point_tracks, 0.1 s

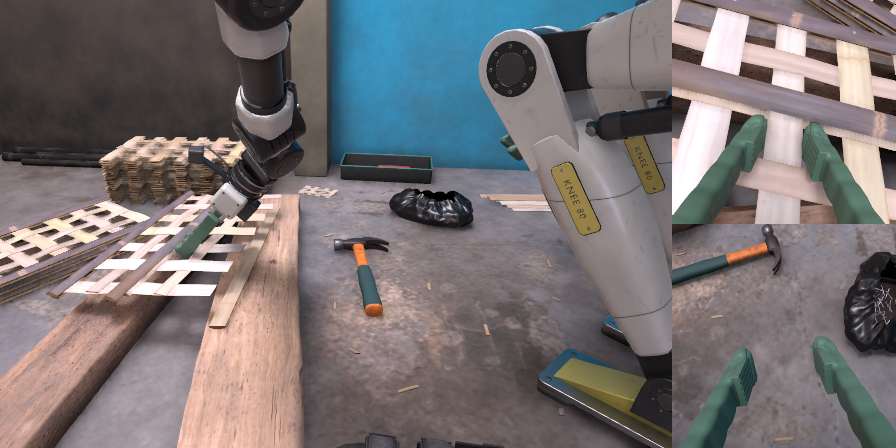R 353 -156 1018, -59 70 40, 8 -44 90, 50. L -264 36 936, -66 64 40, 14 -42 90, 31. Camera 535, 0 -91 -42
0: (559.7, 96.0, 0.970)
1: (517.5, 149.9, 0.987)
2: (509.4, 139.2, 1.049)
10: (228.0, 199.8, 0.888)
11: (195.4, 236.7, 0.959)
12: (184.5, 249.4, 0.914)

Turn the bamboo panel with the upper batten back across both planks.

10: (229.8, 204.2, 0.900)
11: (192.7, 245.1, 0.952)
12: (189.2, 250.3, 0.934)
